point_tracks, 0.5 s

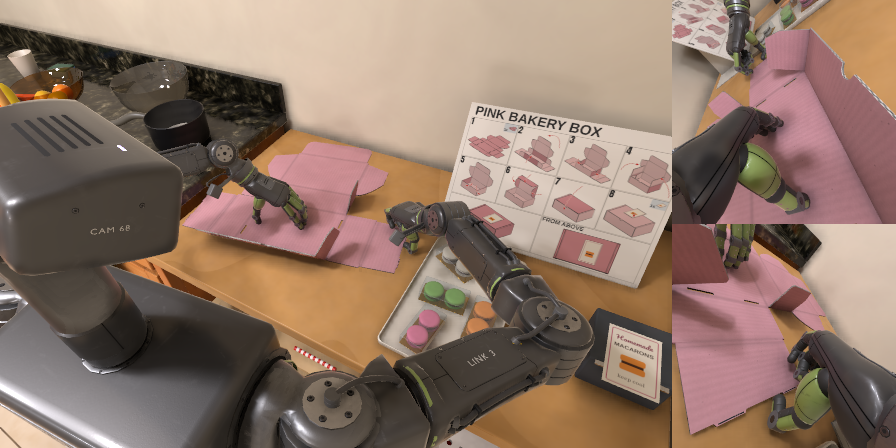R 152 34 978, -2 59 81, -44 -73 52, 30, tips 15 16 107, 16 78 107, 6 44 74, -10 40 66, -21 39 60. L -144 -4 1028, 10 70 70, -97 -8 22, 96, tips 16 9 122, 21 -106 124, 4 -107 125, -13 -107 122, -28 -104 102. Base. Camera 714, -7 -72 -69
0: (405.8, 206.0, 0.881)
1: (403.2, 244.7, 0.965)
2: (392.4, 229.3, 0.991)
3: (0.015, 0.016, 0.107)
4: (0.016, 0.078, 0.107)
5: (0.006, 0.044, 0.074)
6: (-0.010, 0.040, 0.066)
7: (-0.021, 0.039, 0.060)
10: (268.4, 184.9, 0.943)
11: (257.2, 219.4, 1.040)
12: (300.2, 223.1, 1.015)
13: (0.016, 0.009, 0.122)
14: (0.021, -0.106, 0.124)
15: (0.004, -0.107, 0.125)
16: (-0.013, -0.107, 0.122)
17: (-0.028, -0.104, 0.102)
base: (0.000, 0.000, 0.000)

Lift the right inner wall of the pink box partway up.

0: (411.7, 205.5, 0.878)
1: (399.2, 241.7, 0.967)
2: (389.7, 225.3, 0.987)
3: (0.017, 0.016, 0.106)
4: (0.015, 0.078, 0.107)
10: (270.4, 191.0, 0.954)
11: (257.5, 224.3, 1.049)
12: (300.2, 229.6, 1.025)
13: (0.011, 0.007, 0.122)
15: (0.006, -0.106, 0.126)
base: (0.000, 0.000, -0.001)
